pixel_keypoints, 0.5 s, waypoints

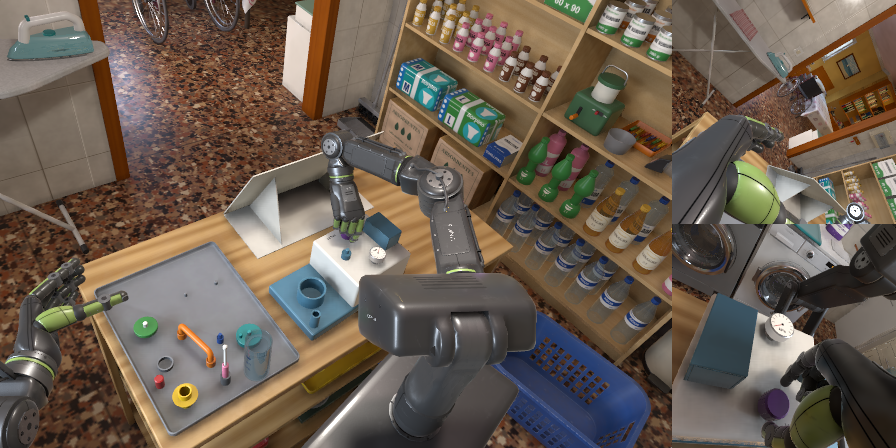R 30 16 1277, -14 68 72, 37 71 -60, 27, tips 16 18 124, 15 76 125, 6 44 74, -10 40 66, -21 40 59. L -351 84 730, 59 -51 62, 81 32 -50, 96, tips 15 12 123, 21 -106 124, 4 -106 125, -13 -107 122, -28 -104 102. Base. Camera 1060, 15 -69 -71

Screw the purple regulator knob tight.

R519457500508500498513516502t499506500i499492500m500500500r500500500l500500500 L179664500 B500500500
